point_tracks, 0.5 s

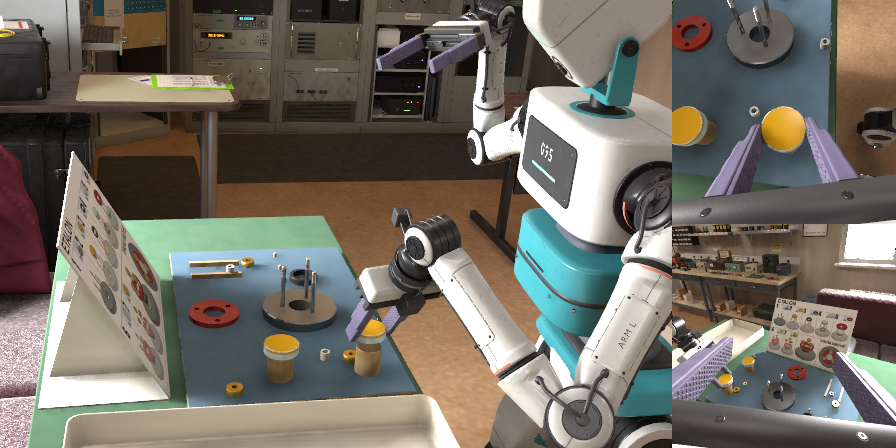R 137 -301 1602, -72 47 -51, -64 -17 75, 128. L 56 168 1376, -30 57 77, 90 -11 43, 54. Base. Camera 766, 7 -92 -38
0: (449.7, 39.2, 1.663)
1: (436.6, 63.7, 1.547)
2: (381.1, 61.4, 1.658)
10: (396.3, 289.8, 1.284)
11: (390.1, 323.8, 1.392)
12: (349.5, 331.5, 1.360)
base: (0.000, 0.000, 0.000)

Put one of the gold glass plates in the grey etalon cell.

0: (449.9, 39.2, 1.663)
1: (436.8, 63.6, 1.547)
2: (381.2, 61.4, 1.658)
10: (370.6, 241.9, 1.352)
11: (356.5, 277.9, 1.457)
12: (325.5, 286.2, 1.420)
